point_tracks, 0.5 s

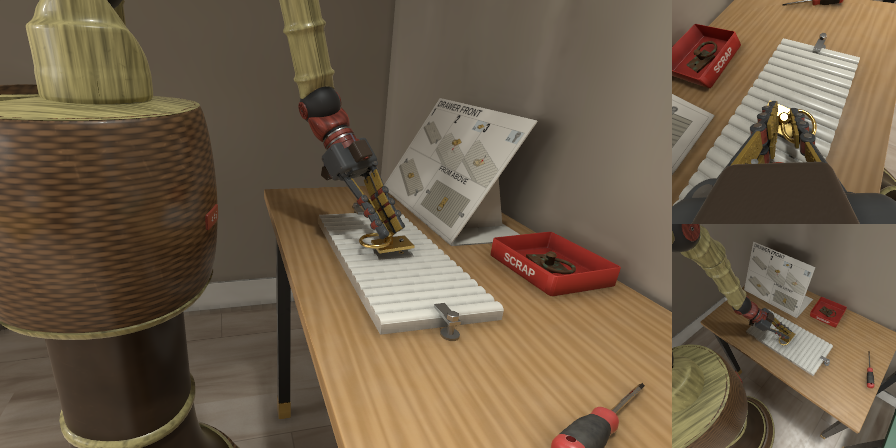R 96 3 815, 46 87 -17, -75 27 -61, 18. Base. Camera 358, 4 -93 -37
0: (355.8, 170.9, 0.836)
1: (392.3, 222.0, 0.827)
2: (378.5, 227.7, 0.804)
base: (0.000, 0.000, 0.000)

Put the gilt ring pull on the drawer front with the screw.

0: (356.0, 176.8, 0.839)
1: (390.6, 228.6, 0.828)
2: (380.4, 232.9, 0.811)
